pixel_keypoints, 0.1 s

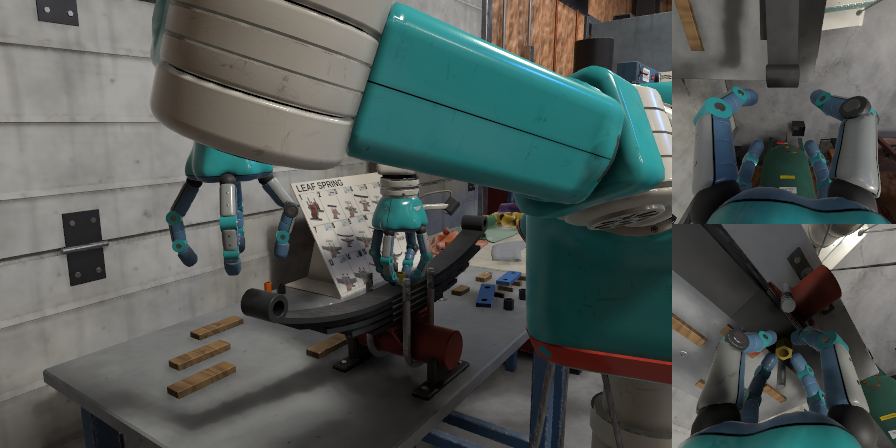R 102 81 814, 3 98 18, -54 16 -83, 26, tips 0 -20 123, 19 0 123, 0 20 123, -20 0 123. L -104 29 531, 4 98 18, 99 -6 12, 77, tips 0 45 123, 45 0 123, 0 -45 123, -45 0 123. Base. Camera 381, -3 -98 -17

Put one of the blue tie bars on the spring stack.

R562463500569570498557580503t500501501i499500500m500499500r503500500 L391364500444535500354544501t500500500i500500500m500500500r500500500
